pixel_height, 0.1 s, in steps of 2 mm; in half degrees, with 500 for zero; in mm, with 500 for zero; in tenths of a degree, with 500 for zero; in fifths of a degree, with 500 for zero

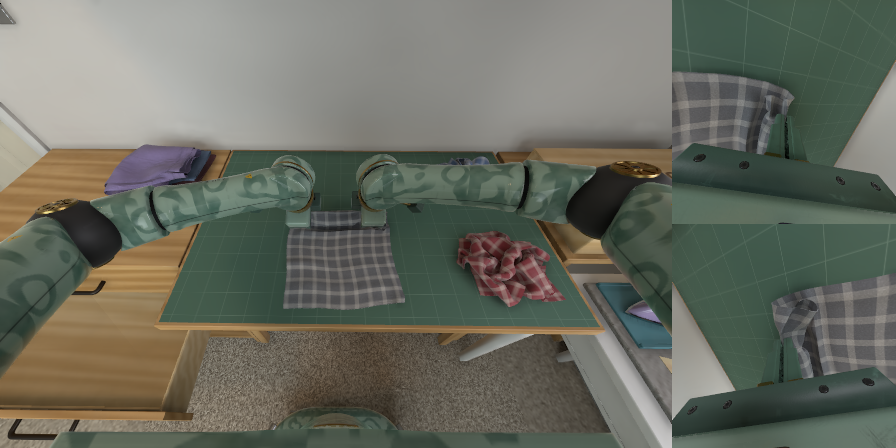R 78 473 416, 0 88 47, -1 47 -88, 2. L -77 475 415, 1 88 47, 1 -47 88, 2. Base. Head 0 52. Camera 1323, 0 78 62, 100 0 0

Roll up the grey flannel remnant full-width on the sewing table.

R367210431500500500502 L303211429500500500502 B500500500 E500500
